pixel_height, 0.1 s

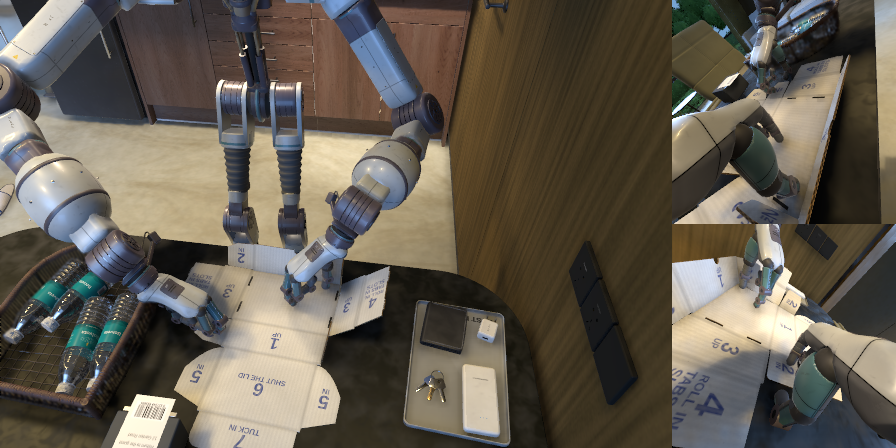R -303 905 592, 12 99 -6, 92 -14 -37, 31, tips 23 23 135, 24 94 137, 8 54 93. L -65 887 682, 0 100 1, 84 0 55, 46, tips 21 -12 154, 21 -102 154, 8 -54 91. Base. Camera 910, 0 70 72, 100 0 0

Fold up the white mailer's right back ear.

R202329000500500500501t500499500i500500500m500500500 L309294006500500500501t500500500i500497500m500500500 B500500500
